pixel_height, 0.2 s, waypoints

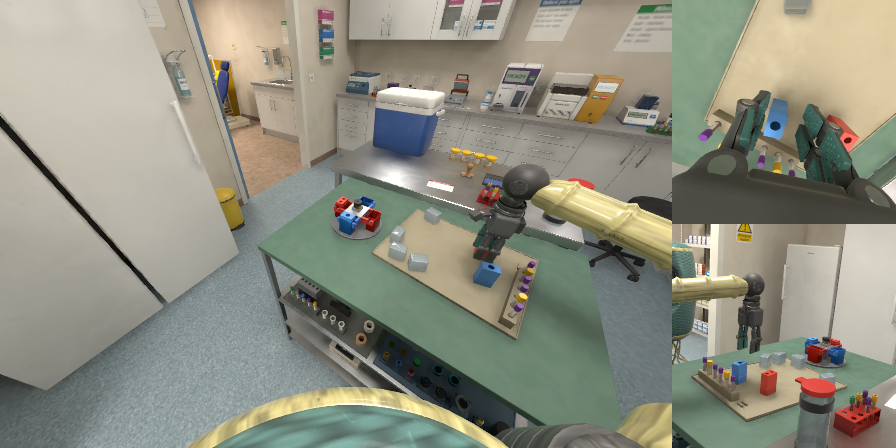R 451 498 475, 0 100 0, 42 0 91, 46. Base. Head -12 40. Camera 640, 0 64 77, 100 0 0

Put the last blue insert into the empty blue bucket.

R494258123500499499500 B500500500 E505500
